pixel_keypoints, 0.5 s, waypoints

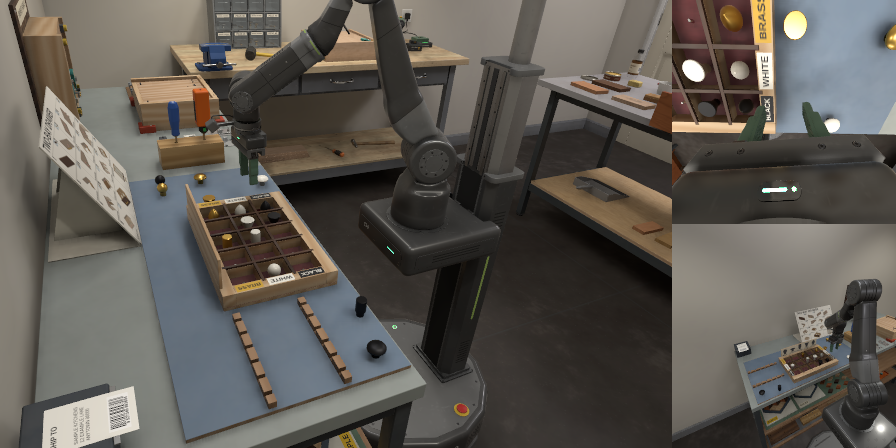R -227 -127 1266, -6 86 51, -51 -47 72, 52. Base. Camera 660, 6 -85 -52

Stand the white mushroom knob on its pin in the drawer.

R424348591433416590417401586 B500500500
